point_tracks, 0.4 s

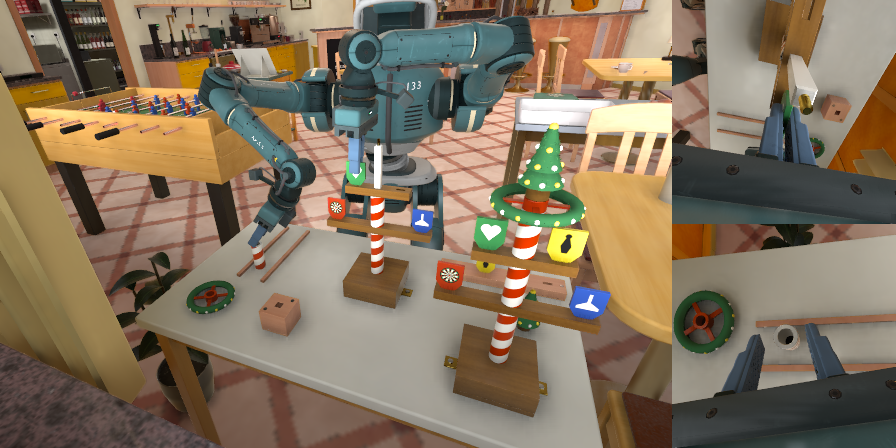R -191 29 892, -52 66 53, 24 -49 84, 44. L 40 -114 720, 0 86 51, -39 46 -79, 5. Base. Camera 550, -5 -87 -49
0: (279.0, 200.9, 0.828)
1: (251.7, 241.8, 0.865)
2: (262.6, 228.3, 0.919)
10: (356.9, 102.9, 0.660)
11: (352.8, 167.4, 0.711)
12: (357.1, 163.2, 0.730)
base: (0.000, 0.000, 0.000)

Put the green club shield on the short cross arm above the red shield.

0: (279.0, 200.9, 0.828)
1: (251.7, 241.9, 0.865)
2: (262.6, 228.3, 0.919)
10: (356.7, 103.2, 0.660)
11: (351.4, 168.8, 0.706)
12: (358.0, 162.3, 0.736)
